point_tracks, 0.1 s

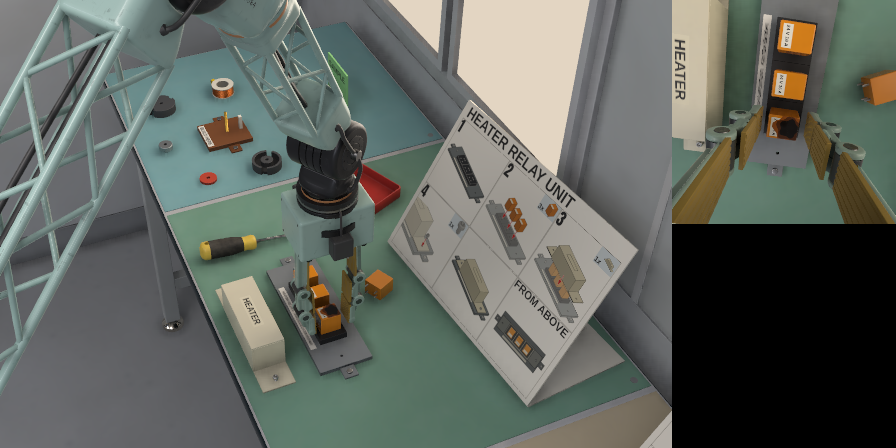R -12 141 1572, 0 75 66, 92 -26 29, 55. Base. Camera 1206, 0 -75 -67
0: (326.8, 256.7, 1.493)
1: (305.9, 317.6, 1.561)
2: (348.8, 304.1, 1.583)
base: (0.000, 0.000, 0.000)

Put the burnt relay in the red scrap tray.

0: (326.3, 257.1, 1.492)
1: (317.1, 314.3, 1.567)
2: (337.1, 308.0, 1.577)
